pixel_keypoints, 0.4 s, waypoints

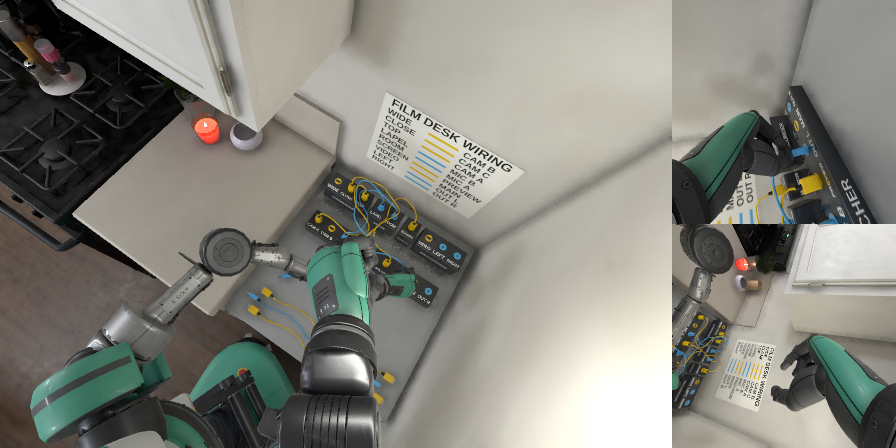R 40 55 444, 56 -13 82, -55 -80 25, 16, tips 15 25 124, 15 68 125, 7 44 74, -10 40 66, -21 39 59. L 192 143 992, 24 -39 89, -92 -40 7, 0, tips 15 -41 124, 17 -52 126, 6 -44 69, -10 -41 61, -21 -40 55. Base. Camera 1028, 8 -35 -93

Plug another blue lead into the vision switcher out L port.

R473600503536575504522545501t500500500i500500500m500499499r500500500l499500500 L561606502559567503568573502t499511500i498486499m500500505r500499503l500500503 B500500500
